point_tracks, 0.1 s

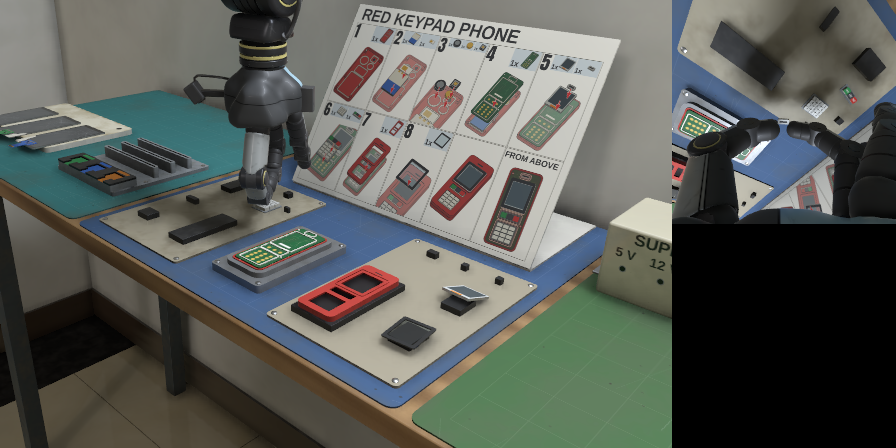R -95 -41 943, -2 90 44, 14 -43 89, 8, tips 0 -18 158, 30 118 163, 0 14 160, -30 118 163. Camera 398, 3 -91 -41
0: (263.5, 107.1, 0.891)
1: (263.1, 196.8, 0.931)
2: (267.9, 188.9, 0.955)
3: (0.000, -0.018, 0.158)
4: (0.030, 0.118, 0.163)
5: (0.000, 0.014, 0.160)
6: (-0.030, 0.118, 0.163)

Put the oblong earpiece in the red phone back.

0: (283.9, 113.7, 0.867)
1: (284.7, 204.9, 0.909)
2: (281.5, 197.2, 0.930)
3: (0.000, -0.016, 0.157)
5: (0.000, 0.012, 0.159)
6: (-0.030, 0.120, 0.161)
